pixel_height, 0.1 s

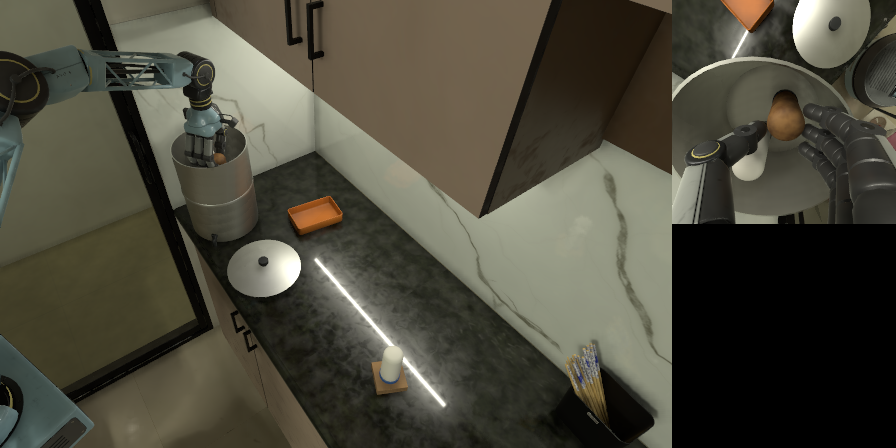R -364 840 1102, 0 100 0, -34 0 -94, 46, tips 0 -36 176, 30 33 178, 0 34 178, -30 33 178. Camera 1141, 1 72 70, 100 -1 0

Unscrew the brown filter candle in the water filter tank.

R212155302500492500482t500512500i500488500m500495500r500489500
